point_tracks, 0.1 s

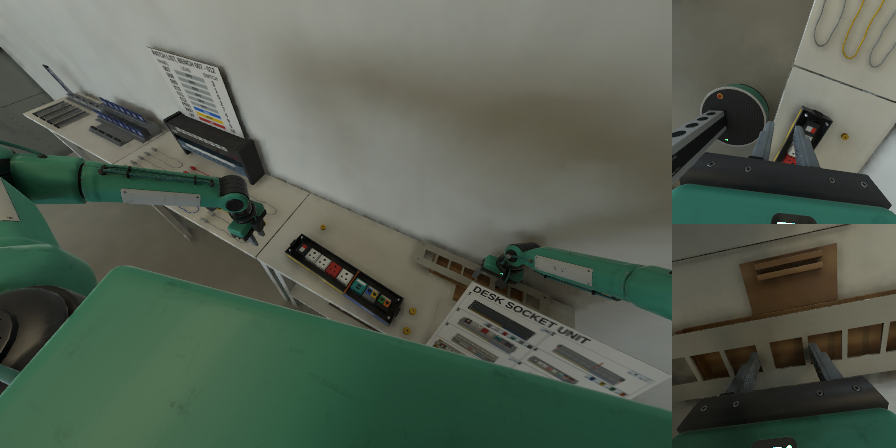R 573 212 853, 0 57 82, -87 -40 29, 71. L -253 44 725, 0 57 82, 37 -76 53, 29. Base. Head 14 55. Camera 856, 0 -57 -82
0: (504.8, 265.4, 0.755)
1: (498.2, 284.4, 0.840)
2: (472.9, 273.0, 0.866)
10: (244.3, 214.3, 0.627)
11: (260.9, 230.8, 0.738)
12: (252.6, 242.8, 0.712)
base: (0.000, 0.000, 0.000)
head: (0.246, 0.962)

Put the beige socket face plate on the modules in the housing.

0: (510.4, 259.8, 0.726)
1: (501.3, 279.3, 0.813)
2: (478.0, 268.9, 0.836)
10: (244.3, 214.2, 0.627)
11: (260.9, 230.7, 0.738)
12: (252.6, 242.7, 0.712)
